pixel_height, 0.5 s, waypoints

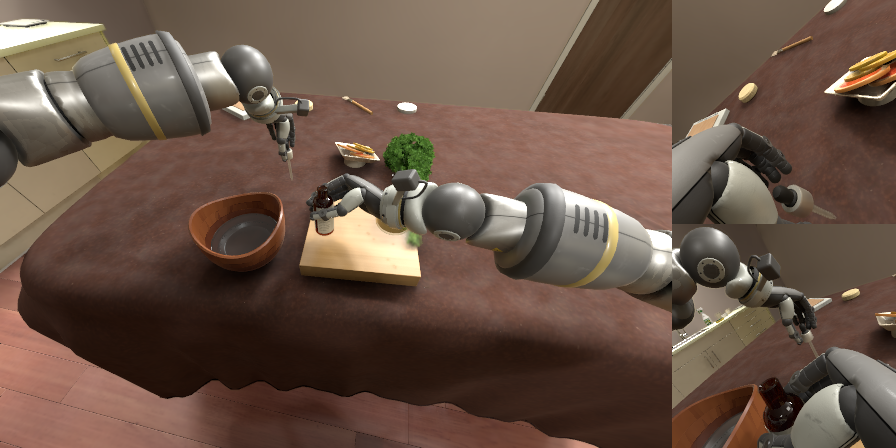R -34 280 292, -92 37 -17, -18 1 98, 14, tips 13 21 104, 18 47 105, 3 47 106, -11 53 102, -24 51 92. L -109 299 497, 0 100 0, -8 0 -100, 44, tips 13 -11 104, 18 -67 105, 4 -68 105, -10 -68 102, -23 -70 92. Camera 385, 0 74 67, 100 0 0

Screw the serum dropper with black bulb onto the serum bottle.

R314206105500500500486t498508498i500497499m500497498r500499500l501499500 L287150080500500500496t500497500i500503500m500503500r500503500l500503500
